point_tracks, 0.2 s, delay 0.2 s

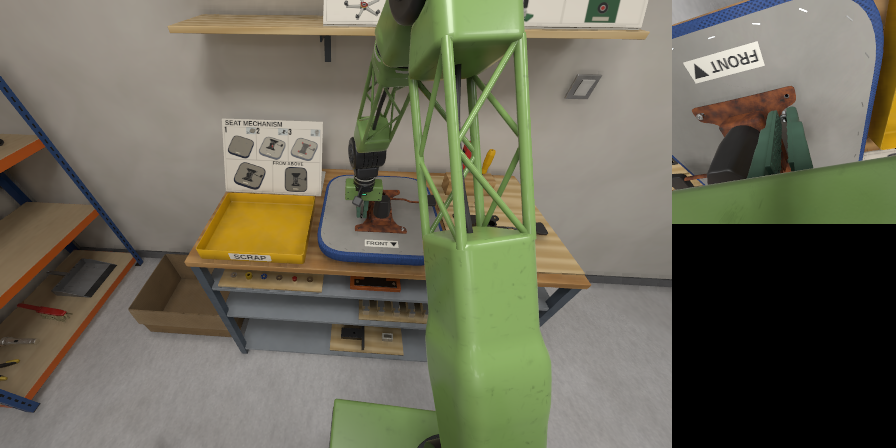R 85 -24 924, 0 72 69, -100 -3 4, 10. Base. Camera 1534, 0 -72 -69
0: (362.7, 187.0, 0.841)
1: (364.7, 216.1, 0.923)
2: (355.9, 215.8, 0.924)
base: (0.000, 0.000, 0.000)

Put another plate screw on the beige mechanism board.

0: (379.1, 163.1, 0.807)
1: (378.1, 195.6, 0.889)
2: (371.9, 195.4, 0.890)
